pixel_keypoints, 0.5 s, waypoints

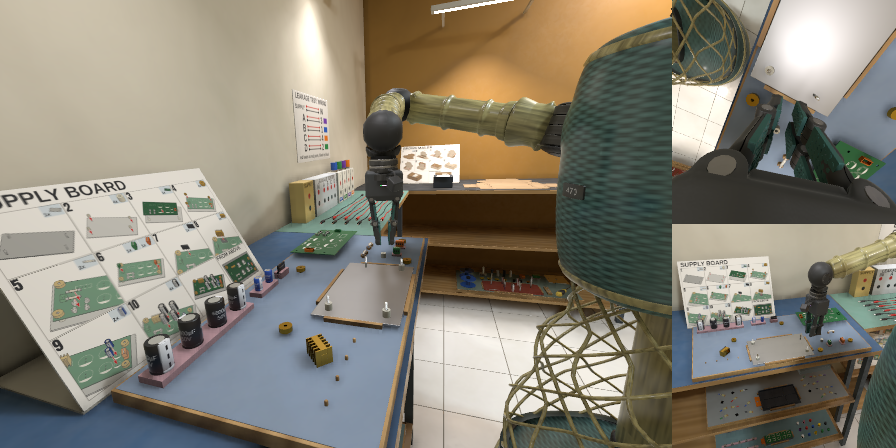R 112 25 729, 5 97 23, -99 2 12, 16. Base. Camera 300, -5 -97 -24

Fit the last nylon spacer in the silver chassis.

R545450579551520586540523570 B500500500
